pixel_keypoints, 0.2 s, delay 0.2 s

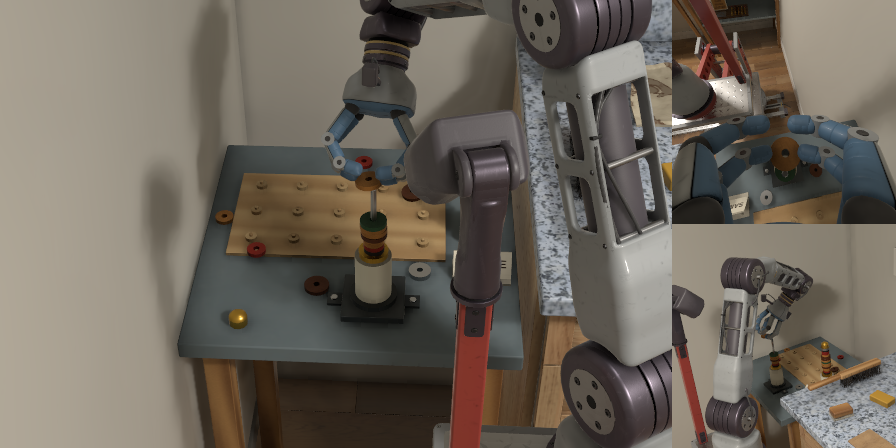R 39 -54 1434, -16 98 -7, -97 -14 20, 16, tips 19 -21 129, 18 12 128, -18 22 131, -18 -21 131. Camera 1118, -2 -77 -64

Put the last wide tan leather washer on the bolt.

R549290513546426513522421512t500500500i500499500m500491496r500509496
